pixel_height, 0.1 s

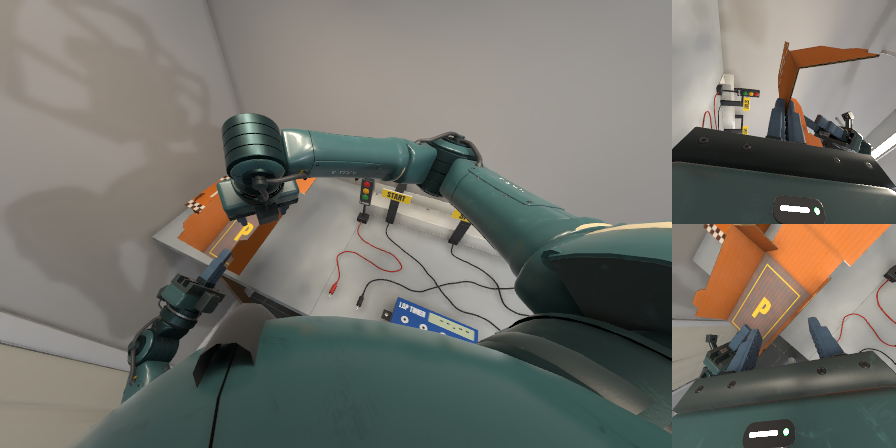R -143 319 304, -25 89 39, 89 6 44, 65. L -244 425 275, 49 -26 83, -12 -97 -23, 1. Base. Camera 588, 0 75 66, 100 0 0

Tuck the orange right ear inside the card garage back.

R275202279500501498500 L226255163500500500499 B500500500
